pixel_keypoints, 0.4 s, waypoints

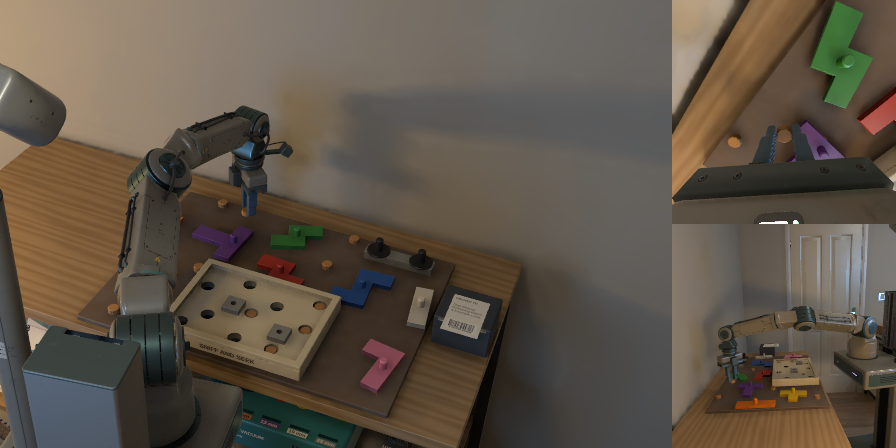R -203 -40 2218, -6 80 60, 41 57 -71, 22. Base. Camera 1363, 6 -80 -59

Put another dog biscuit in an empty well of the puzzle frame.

R387449433386509434391523435
